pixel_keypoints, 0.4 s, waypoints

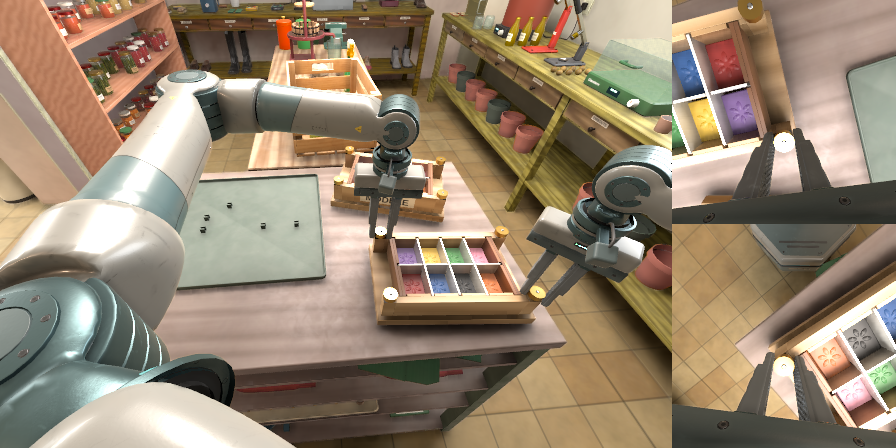R 377 128 555, 0 71 70, -74 -47 48, 27. L 101 17 668, 0 71 71, -100 -5 5, 26. Base. Head 34 45. Camera 1413, 0 -71 -71

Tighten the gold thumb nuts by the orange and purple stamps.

R735537502702613496695586508 L550446501538501517549517484 B500500500
